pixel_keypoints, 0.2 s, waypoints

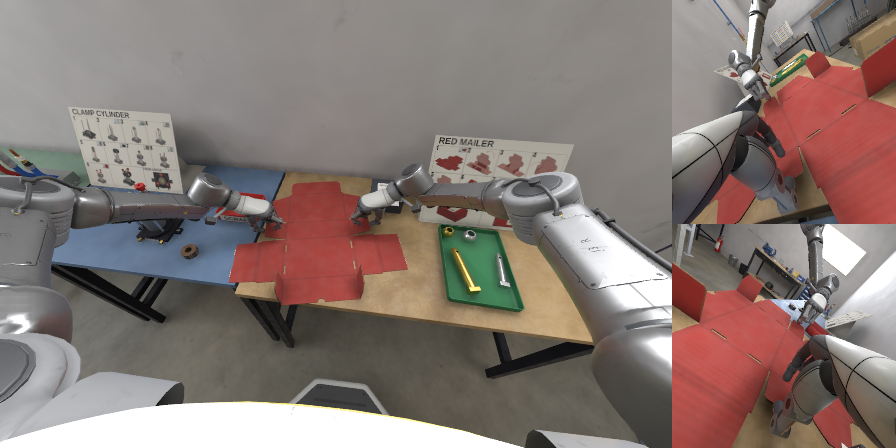R 99 1 829, -17 64 75, -98 -5 -18, 18, tips 15 25 124, 18 71 124, 7 47 80, -11 43 71. L -226 20 812, 17 62 77, -98 17 8, 18, tips 15 -25 124, 18 -71 123, 7 -47 80, -11 -44 71. Base. Head 6 50. Camera 669, 0 -64 -77

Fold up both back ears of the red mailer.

R533457480526495481520495483t502511497i499500500m500500499r500500499 L422466483434504484440502485t502490497i500500500m501500500r500500500 B500500500
